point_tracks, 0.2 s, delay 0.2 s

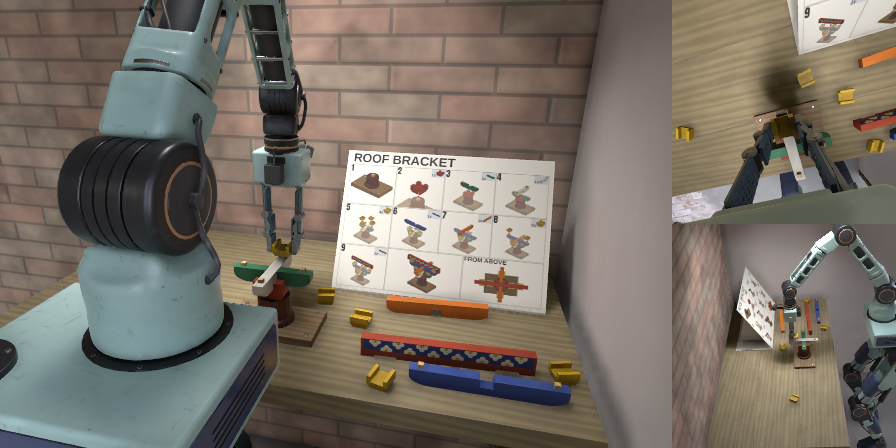R -103 34 973, -2 94 34, 97 10 -23, 37. Base. Camera 524, 0 -94 -35
0: (281.4, 181.3, 0.932)
1: (269.0, 238.6, 0.980)
2: (296.4, 241.8, 0.967)
base: (0.000, 0.000, 0.000)

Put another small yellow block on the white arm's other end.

0: (281.4, 179.7, 0.931)
1: (265.8, 236.8, 0.980)
2: (299.6, 240.7, 0.964)
